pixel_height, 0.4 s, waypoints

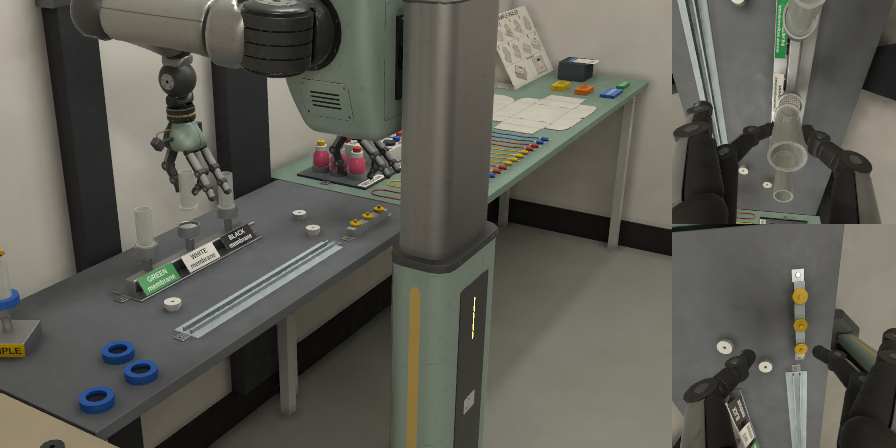R 41 668 1990, 1 100 -1, 84 -2 -55, 66, tips 0 -43 145, 23 103 129, 0 41 146, -23 102 129. L -322 623 1757, 3 100 -2, -84 3 54, 27, tips 0 27 144, 23 -85 143, 0 -17 146, -23 -88 141. Base. Camera 806, 0 38 93, 100 1 0

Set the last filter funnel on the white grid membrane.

R354169139500500500499t500501500i500500500m500500500r500500500 L186191169501500501485t500482494i500500500m500525489r500499500 B500500500
